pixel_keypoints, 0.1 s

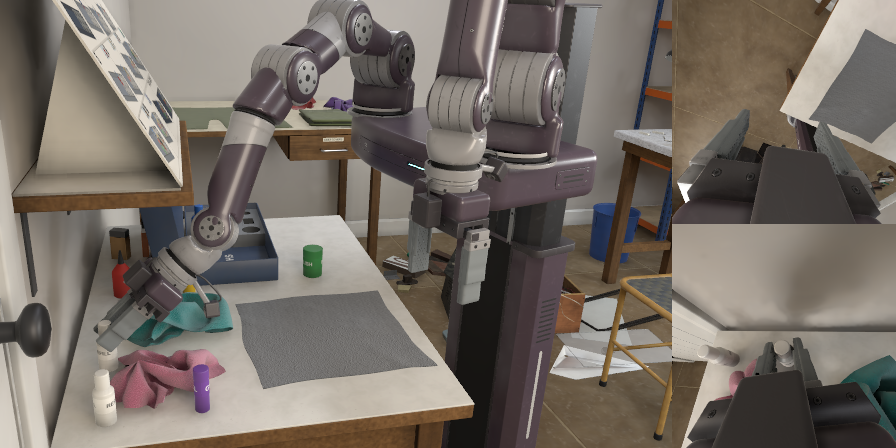R -341 165 974, -71 70 -8, -42 -33 85, 27. L 138 69 847, -4 94 34, -49 -32 81, 94. Base. Camera 574, 3 -94 -35

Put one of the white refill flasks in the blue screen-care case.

R341560502285654504281635500 L613445500579553500633604500 B500500500
